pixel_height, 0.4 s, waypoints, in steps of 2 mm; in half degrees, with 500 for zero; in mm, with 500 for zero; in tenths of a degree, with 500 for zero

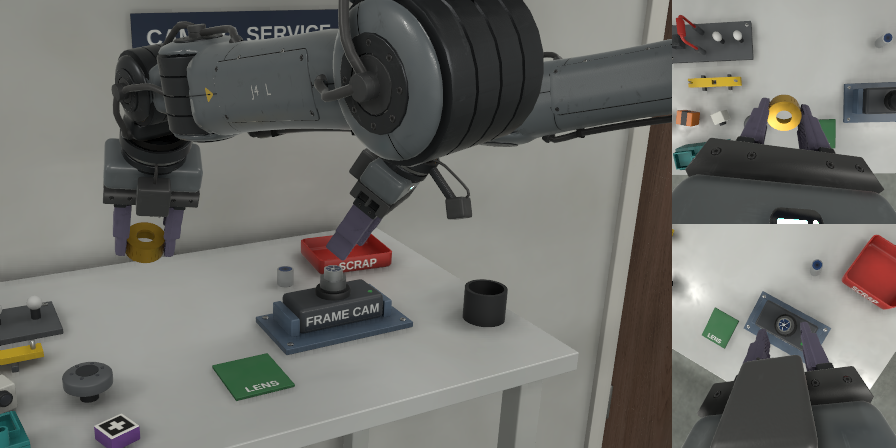R 23 349 936, -48 85 22, 41 0 91, 46. L -204 313 825, -21 90 38, 96 11 27, 41. Base. Camera 1270, 1 33 94, 100 -2 0

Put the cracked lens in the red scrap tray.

R332262443500500500494 L145239478500500500490
